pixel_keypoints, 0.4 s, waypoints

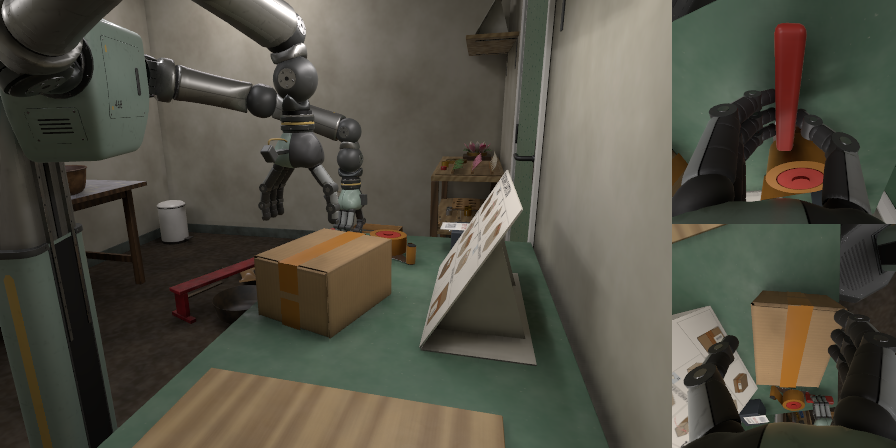R -63 -22 815, 3 97 26, -90 -9 43, 110, tips 0 -64 145, 23 63 147, 0 63 146, -23 63 147. L 50 38 1335, 4 98 20, 62 -18 77, 16, tips 0 19 145, 23 -15 147, 0 -14 147, -23 -13 145. Base. Camera 427, -3 -96 -26

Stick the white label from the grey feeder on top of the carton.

R462383500494485502437477499t500500500i500500500m500500500r500500500 L514460498518516497514519506t500475488i500514495m500514495r500511496 B500500500
